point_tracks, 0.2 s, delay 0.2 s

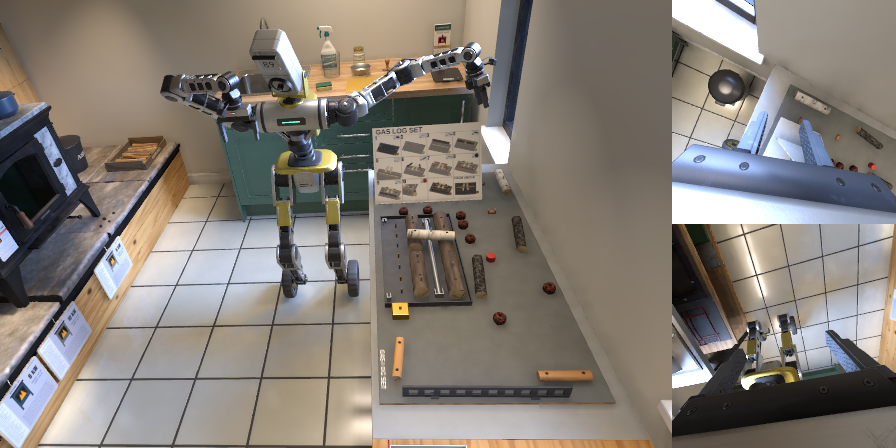R -352 -320 1654, 9 80 60, -99 4 10, 110. L 590 -485 1789, 38 78 49, 16 46 -87, 45. Base. Camera 1037, -9 -80 -60
0: (232.7, 106.0, 1.582)
1: (257.1, 135.9, 1.647)
2: (223.0, 137.8, 1.660)
10: (475.1, 73.7, 1.730)
11: (485.8, 103.9, 1.760)
12: (478.5, 100.2, 1.817)
base: (0.000, 0.000, 0.000)

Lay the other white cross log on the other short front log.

0: (232.7, 105.9, 1.582)
1: (257.1, 135.9, 1.647)
2: (223.1, 137.8, 1.660)
10: (480.9, 85.2, 1.735)
11: (495.2, 113.5, 1.754)
12: (481.8, 114.6, 1.808)
